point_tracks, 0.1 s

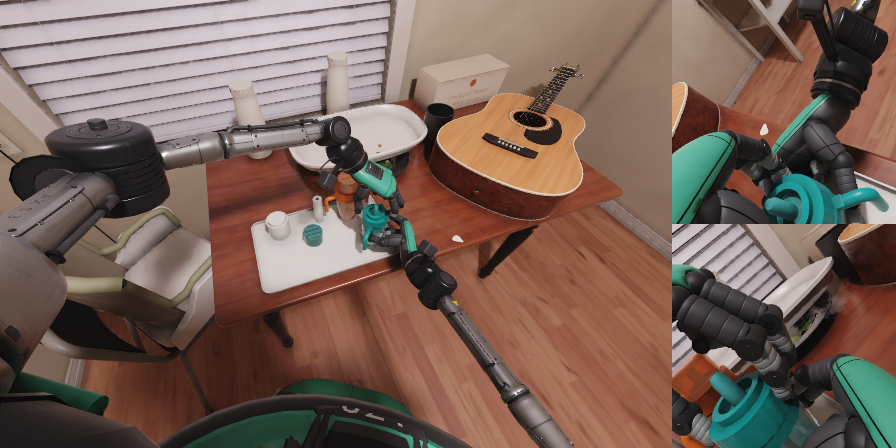R 90 2 670, -83 -24 50, 51 -69 51, 49, tips 16 13 125, 24 76 125, 6 78 124, -10 43 56, -22 42 51. L 93 -28 630, 3 59 81, -97 -18 17, 50, tips 30 -15 124, 22 -81 125, 3 -78 125, -10 -43 56, -22 -41 51. Base. Head 12 48. Camera 1331, -2 -61 -80
0: (417.5, 236.7, 0.610)
1: (364.6, 233.7, 0.653)
2: (376.6, 214.8, 0.688)
3: (0.016, 0.013, 0.125)
4: (0.024, 0.076, 0.125)
5: (0.006, 0.078, 0.124)
6: (-0.010, 0.043, 0.056)
7: (-0.022, 0.042, 0.051)
10: (379.6, 174.1, 0.534)
11: (359.9, 208.8, 0.636)
12: (389.0, 213.9, 0.625)
13: (0.030, -0.015, 0.124)
14: (0.022, -0.081, 0.125)
15: (0.003, -0.078, 0.125)
16: (-0.010, -0.043, 0.056)
17: (-0.022, -0.041, 0.051)
base: (0.000, 0.000, 0.000)
head: (0.209, 0.837)

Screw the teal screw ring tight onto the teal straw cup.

0: (418.7, 235.5, 0.611)
1: (366.9, 231.2, 0.656)
2: (375.5, 216.7, 0.684)
3: (0.020, 0.061, 0.107)
4: (0.022, 0.054, 0.120)
5: (0.006, 0.055, 0.118)
10: (378.6, 176.2, 0.537)
11: (362.5, 209.8, 0.640)
12: (384.4, 217.0, 0.625)
13: (0.011, -0.062, 0.106)
14: (0.022, -0.054, 0.119)
15: (0.006, -0.056, 0.118)
16: (-0.011, -0.043, 0.056)
17: (-0.021, -0.041, 0.052)
